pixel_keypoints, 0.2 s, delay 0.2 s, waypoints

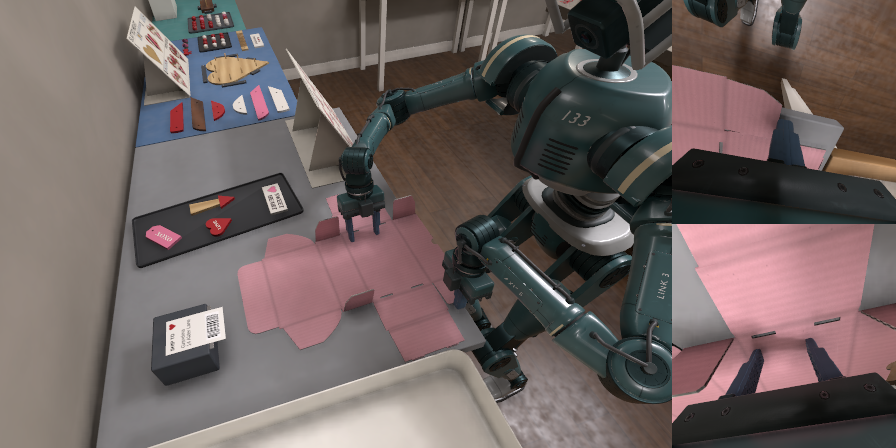R 74 24 1010, 12 82 55, 94 -27 20, 59. L 274 173 847, 7 73 68, 31 63 -71, 0. Base. Camera 756, -5 -70 -71

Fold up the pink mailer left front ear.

R523455501512520502541507503 L630539483622599486618589486 B499500500
